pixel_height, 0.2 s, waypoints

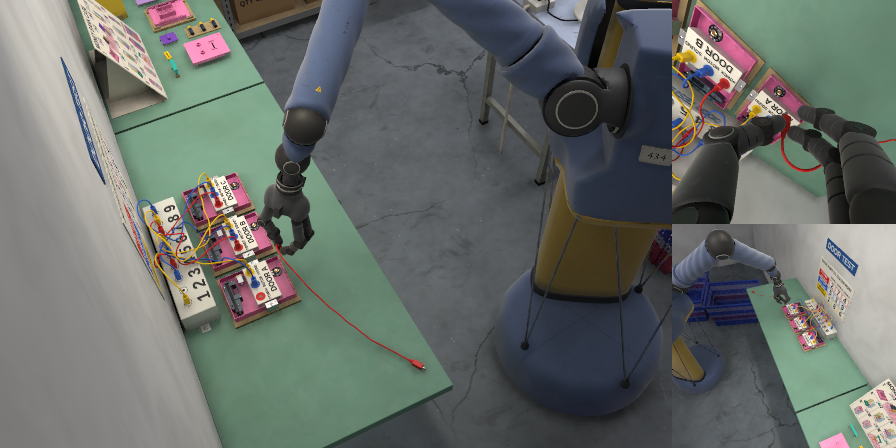R -230 1228 941, -23 97 -11, 88 15 -45, 8, tips 0 -10 172, 15 27 178, -15 16 177. Base. Camera 1375, -6 78 63, 100 8 0

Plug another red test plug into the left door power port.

R271253141478516507492t500511494i500500500m500480491
